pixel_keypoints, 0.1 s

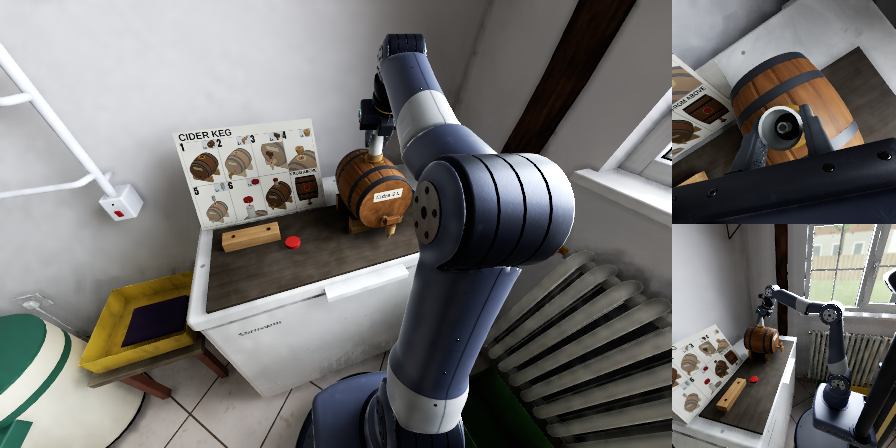R 109 -223 607, -2 29 96, 100 -3 3, 35. Base. Head -10 42. Camera 505, 0 -74 -67

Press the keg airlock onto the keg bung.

R549328513535380511542380509 B500500500 E500500
